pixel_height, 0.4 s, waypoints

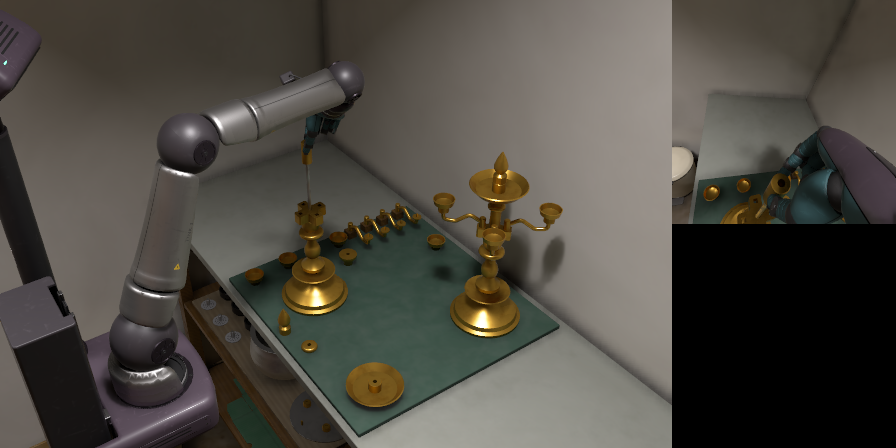R -86 825 1424, -32 95 -3, -2 3 100, 8, tips 15 31 124, 15 63 125, 7 45 63, -10 43 56, -22 42 51. Base. Camera 1258, -2 59 81, 100 3 0

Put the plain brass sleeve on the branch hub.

R308168370500500500492t502511497i501491497m500499500r500499500l501499501
